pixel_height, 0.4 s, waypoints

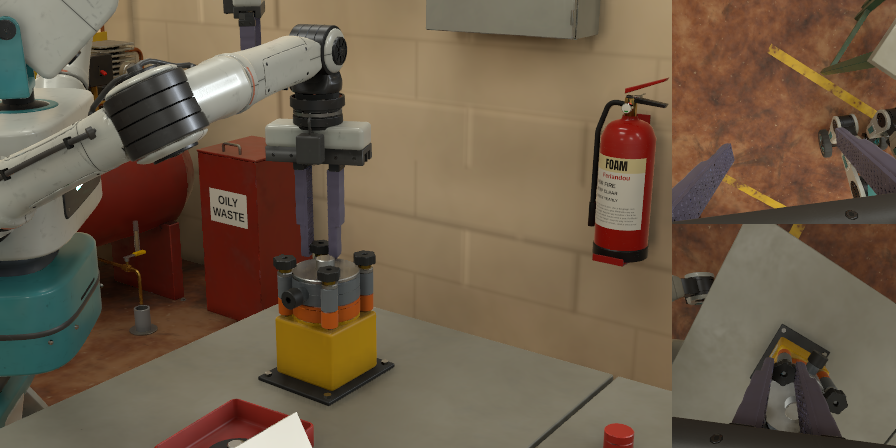R -26 413 1218, 0 100 0, 96 0 -28, 26. L -153 276 1742, 0 100 0, 1 0 -100, 128. Camera 572, 0 30 95, 100 2 0

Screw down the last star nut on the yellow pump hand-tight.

R320246160500607500474 L252081296
